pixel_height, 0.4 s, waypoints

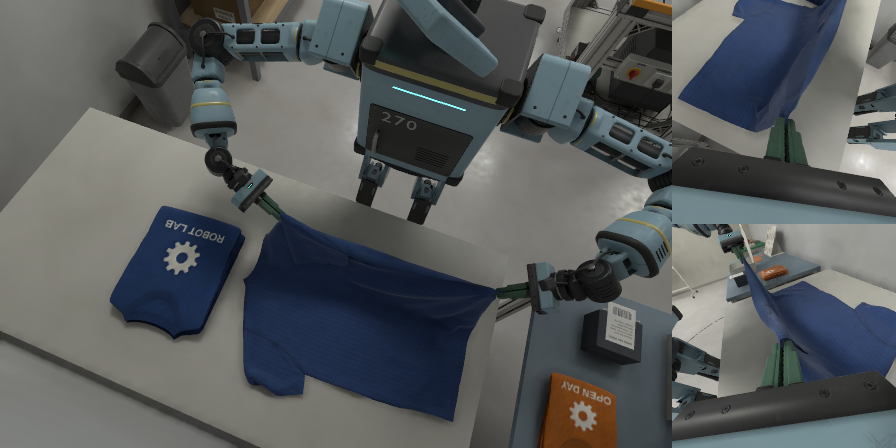R -116 963 474, 75 39 -53, -58 0 -82, 3. L 450 948 260, -68 73 6, 9 0 100, 2. Base. Camera 1159, 3 91 42, 100 -4 0

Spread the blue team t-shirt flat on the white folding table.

R289204140503492506503 L496275148499511494498 B500500500
